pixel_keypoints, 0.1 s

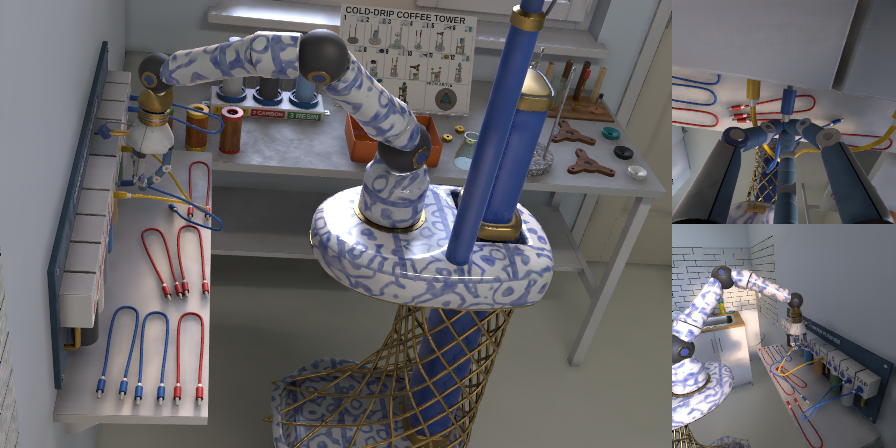R -390 -87 1806, -22 79 58, 26 -52 81, 1, tips 0 -10 147, 8 5 148, -1 6 145. Base. Camera 1253, 14 -79 -59

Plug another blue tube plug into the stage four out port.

R313363500304441498309431501t500516491i481488487m512488490
